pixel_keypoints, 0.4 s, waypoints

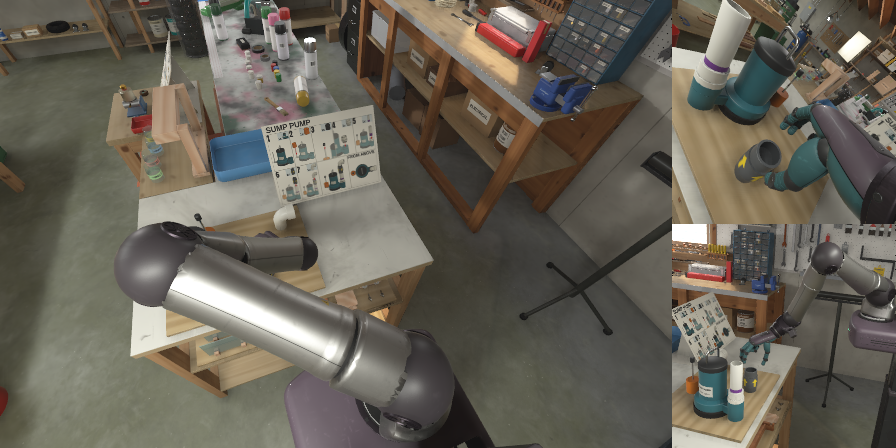R -217 106 887, -20 48 86, -78 -60 15, 69, tips 15 5 125, 24 88 125, 6 89 126, -10 40 66, -21 39 60. Base. Camera 1765, 0 -61 -79

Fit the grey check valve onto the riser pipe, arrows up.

R423538548436578542412547543t500500500i500500500m500500500r500500499l500500500
